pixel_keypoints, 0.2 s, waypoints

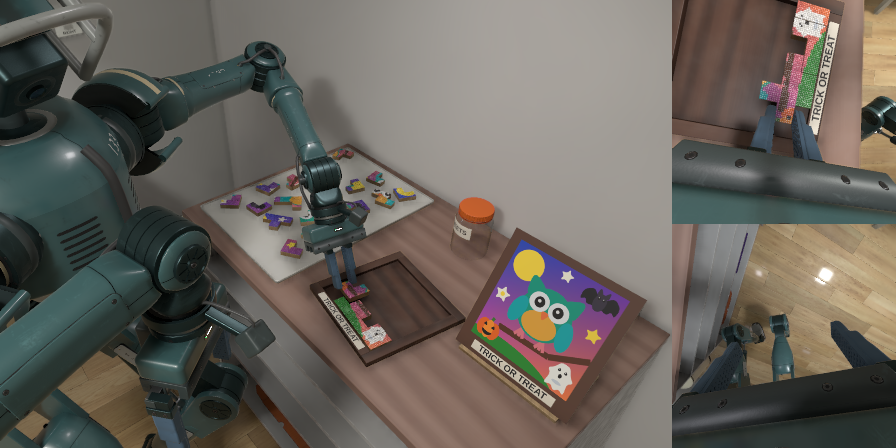R -148 186 585, -1 79 61, -20 60 -77, 110. L 16 108 1035, 21 95 22, -88 28 -38, 21. Base. Camera 756, 1 -79 -61

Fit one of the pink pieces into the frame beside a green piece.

R347639500 L494498504499589505515580502 B500500500
